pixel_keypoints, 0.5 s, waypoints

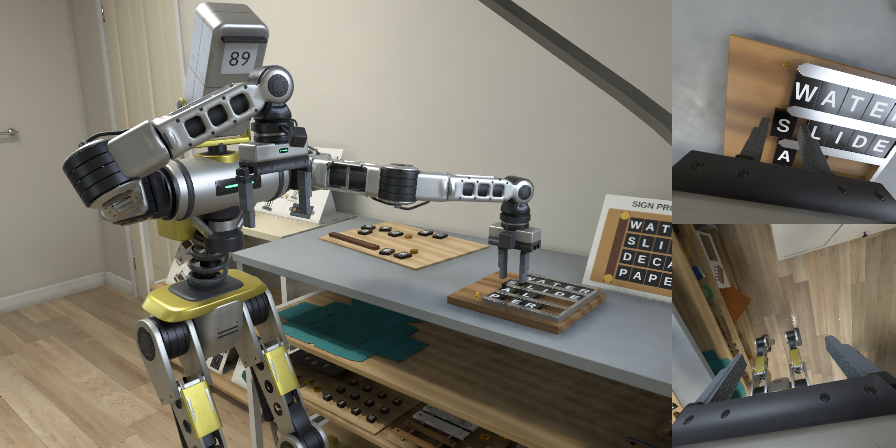R -97 -18 969, 4 97 24, -70 20 -68, 110. L 425 123 1383, 4 97 24, 71 15 -69, 40. Base. Camera 519, -4 -97 -24

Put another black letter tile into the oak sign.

R437376500 L656498526666572526644564525 B500500500
